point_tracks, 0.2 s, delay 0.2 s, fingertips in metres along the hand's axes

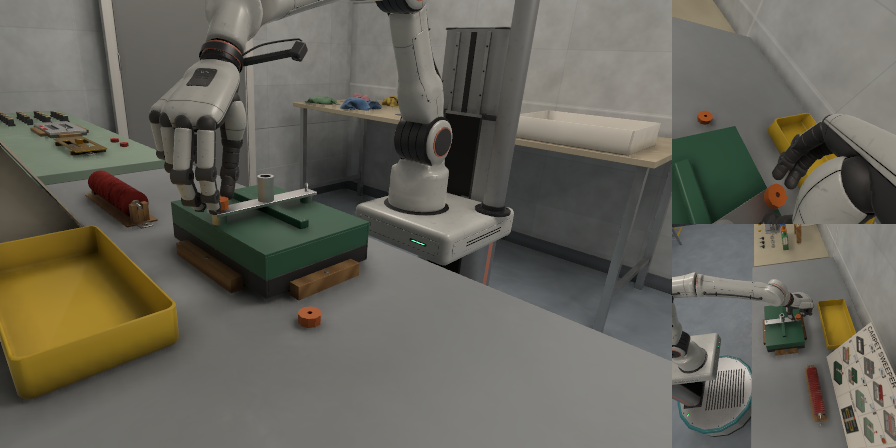R -179 -46 683, -2 93 35, -25 34 -91, 42, tips 21 35 176, 33 98 178, 9 98 178, -14 58 92, -31 57 82. Camera 1145, 4 -93 -35
0: (209.9, 110.9, 0.640)
1: (225.6, 187.1, 0.711)
2: (205.5, 198.6, 0.654)
3 thumb: (0.021, 0.035, 0.176)
4 index: (0.033, 0.098, 0.178)
5 middle: (0.009, 0.098, 0.178)
6 ring: (-0.014, 0.058, 0.092)
7 little: (-0.031, 0.057, 0.082)

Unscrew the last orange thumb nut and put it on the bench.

0: (212.2, 111.1, 0.641)
1: (233.0, 188.6, 0.706)
2: (200.1, 197.3, 0.660)
4 index: (0.033, 0.099, 0.178)
6 ring: (-0.014, 0.057, 0.093)
7 little: (-0.031, 0.056, 0.084)
